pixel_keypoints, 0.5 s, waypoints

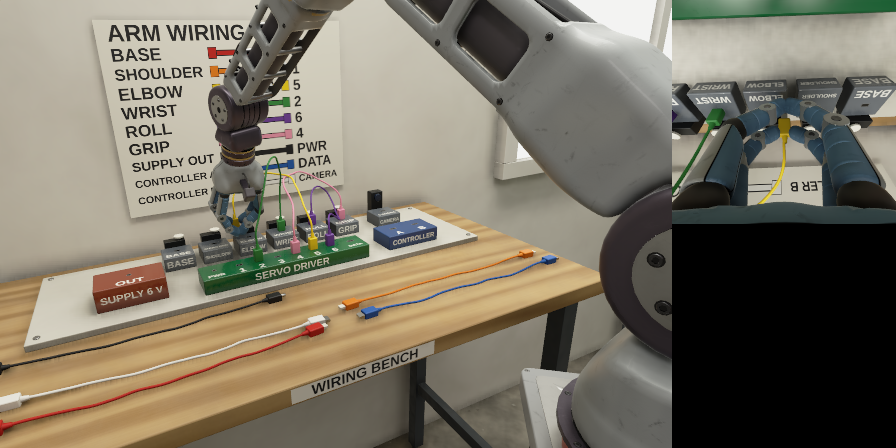R -197 -1 910, -13 79 60, -90 16 -41, 0, tips 18 -3 146, 18 6 146, -18 13 145, -18 -12 145. Camera 376, -4 -94 -34

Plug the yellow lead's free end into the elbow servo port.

R414419511t500527481i500462471m500461475r500539474
